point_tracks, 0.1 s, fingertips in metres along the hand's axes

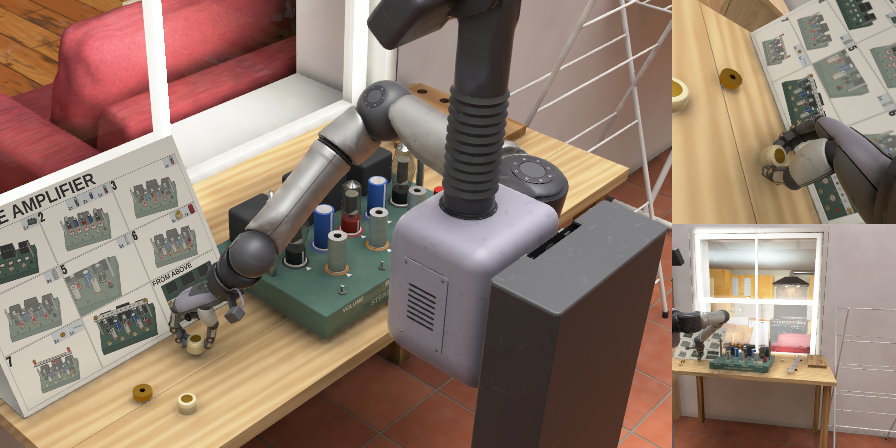R -225 186 1652, -2 84 54, -97 -14 19, 22, tips 13 19 105, 19 55 105, 5 54 105, -8 34 50. Base. Camera 1080, 2 -84 -54
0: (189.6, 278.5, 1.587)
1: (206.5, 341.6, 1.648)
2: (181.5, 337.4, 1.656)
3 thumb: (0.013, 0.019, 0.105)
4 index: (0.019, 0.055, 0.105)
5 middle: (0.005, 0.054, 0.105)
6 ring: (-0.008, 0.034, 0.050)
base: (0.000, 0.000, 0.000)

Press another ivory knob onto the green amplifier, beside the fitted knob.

0: (188.5, 253.3, 1.562)
1: (201.1, 317.6, 1.624)
2: (184.7, 314.8, 1.629)
3 thumb: (0.014, 0.031, 0.102)
4 index: (0.019, 0.050, 0.104)
5 middle: (0.005, 0.048, 0.103)
6 ring: (-0.009, 0.035, 0.048)
